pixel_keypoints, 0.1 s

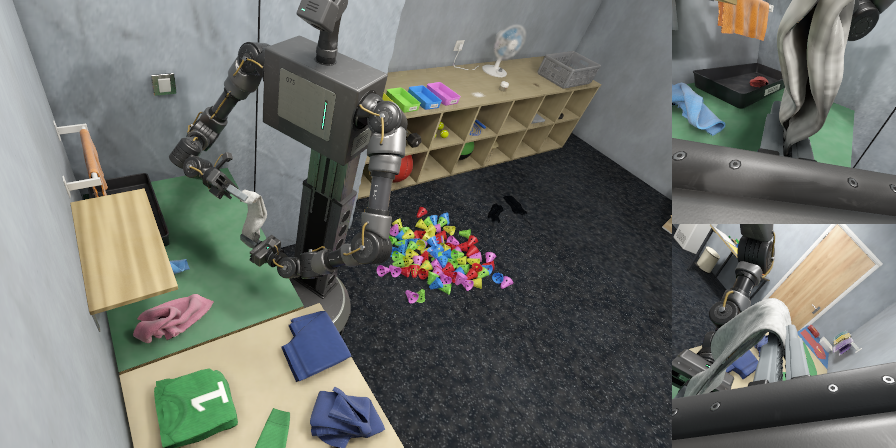R -288 -82 1339, 81 49 -33, -18 -33 -93, 5. L -321 45 1500, -81 -49 33, 57 -51 65, 4. Base. Camera 2058, 15 -71 -69

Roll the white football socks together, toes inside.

R381434500410461497407459503 L434542500410515497407518502
